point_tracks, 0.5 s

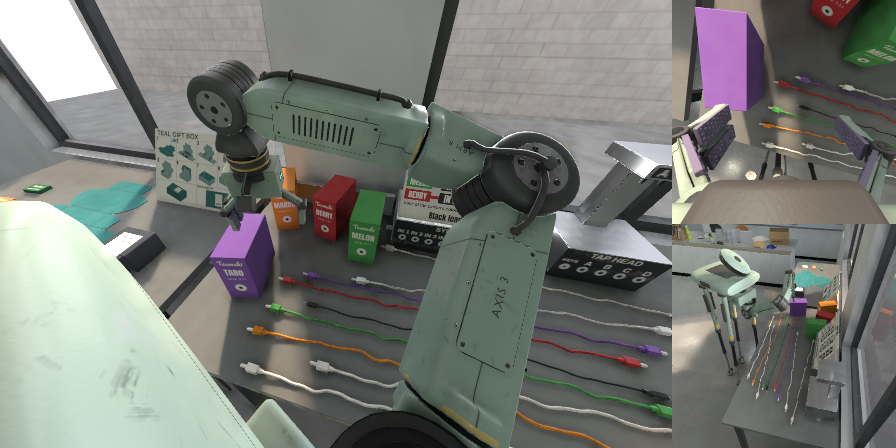R -137 -4 473, -1 63 77, 100 -3 3, 120. Base. Head 38 41. Camera 571, 0 -76 -65
0: (254.5, 175.8, 0.380)
1: (236.3, 222.1, 0.470)
2: (303.2, 220.0, 0.475)
base: (0.000, 0.000, 0.000)
head: (0.661, 0.708)

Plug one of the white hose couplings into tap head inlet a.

0: (254.7, 175.8, 0.380)
1: (236.4, 222.1, 0.470)
2: (303.3, 220.1, 0.475)
base: (0.009, 0.069, -0.014)
